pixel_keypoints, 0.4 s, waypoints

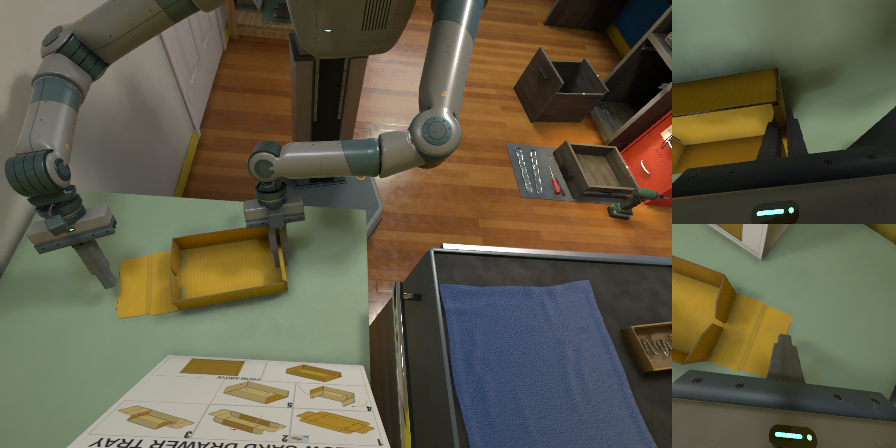R -495 123 738, 8 82 57, -91 29 -29, 0. L -135 90 837, 2 85 53, 97 -14 19, 9. Base. Camera 1583, 9 -49 -87

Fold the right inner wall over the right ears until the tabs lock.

R245524519273589509263591512 L439492502449552501441554503 B500500500
